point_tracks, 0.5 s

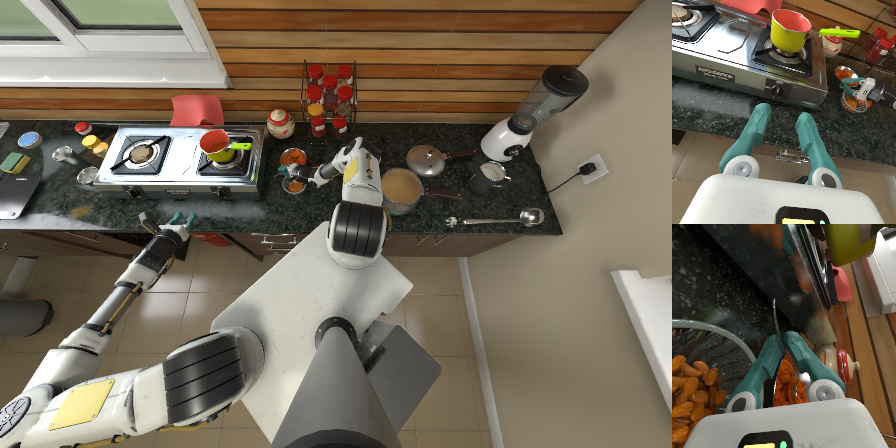R -240 -240 1002, -85 -26 45, -21 -62 -76, 2. L -493 -23 735, 0 -67 74, 100 1 0, 29. Camera 912, 0 -36 -93
0: (302.4, 173.8, 0.948)
1: (282.3, 171.4, 1.010)
2: (280.3, 167.5, 0.994)
10: (163.8, 242.7, 0.646)
11: (192.2, 215.9, 0.735)
12: (177.3, 215.8, 0.735)

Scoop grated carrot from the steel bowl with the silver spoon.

0: (301.6, 173.7, 0.940)
1: (281.6, 170.7, 1.003)
2: (279.7, 167.3, 0.987)
